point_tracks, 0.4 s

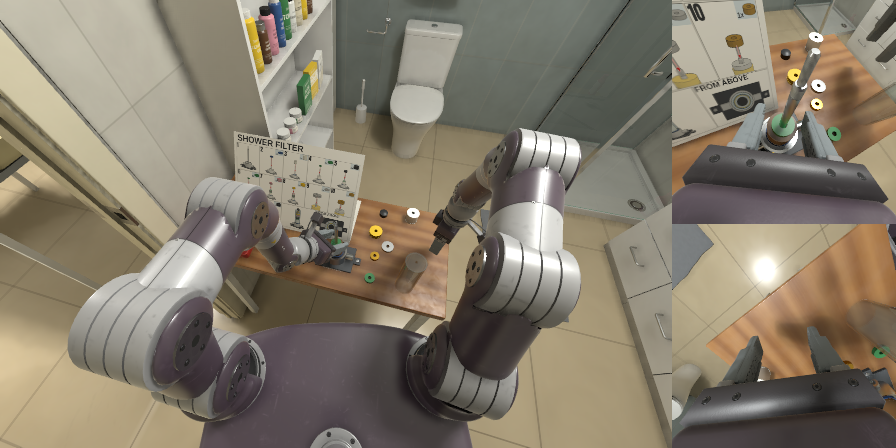R 319 54 832, 0 56 83, -64 64 -43, 64. L 1 49 816, 58 -10 81, 68 61 -41, 52. Base. Head 0 56. Camera 812, 0 -56 -83
0: (453.6, 218.4, 0.733)
1: (445.9, 231.9, 0.850)
2: (432.7, 250.1, 0.815)
10: (309.2, 246.4, 0.718)
11: (343.7, 247.2, 0.801)
12: (327.4, 232.0, 0.830)
base: (0.000, 0.000, 0.000)
head: (-0.002, 0.978)

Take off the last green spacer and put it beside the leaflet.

0: (453.6, 218.4, 0.733)
1: (445.9, 231.9, 0.850)
2: (432.8, 250.1, 0.815)
10: (309.3, 246.5, 0.718)
11: (337.8, 241.7, 0.811)
12: (333.2, 237.4, 0.819)
head: (-0.001, 0.976)
